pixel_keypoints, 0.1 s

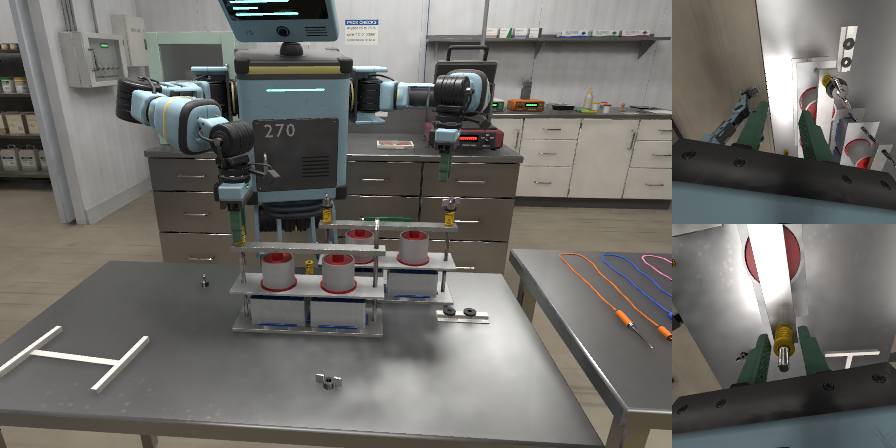R -214 20 979, 0 94 35, -1 35 -94, 34. L 279 -126 1131, 0 94 35, -36 33 -87, 38. Base. Camera 587, 0 -94 -35

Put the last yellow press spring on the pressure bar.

R399430498406501498401514498 L611355500
